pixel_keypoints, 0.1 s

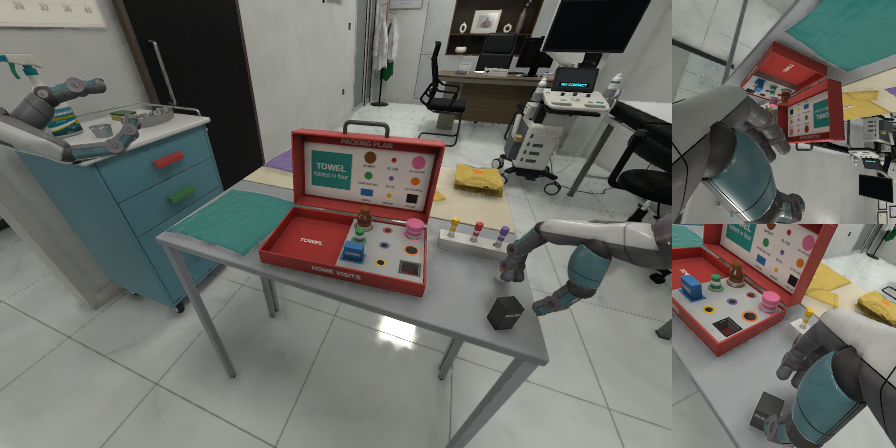R 316 104 433, -25 80 55, -14 -59 79, 46, tips 21 25 153, 30 91 155, 6 91 154. L -379 -196 445, 66 -63 40, -58 -77 -25, 52, tips 21 -22 153, 30 -94 155, 6 -94 154. Base. Head -6 36. Camera 441, 0 -81 -59

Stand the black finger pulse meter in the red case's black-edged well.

R742514511703623507674576507t500500500i500499500m500500500 L199381505259296504294356506t500500500i500500500m500500500 B500500500
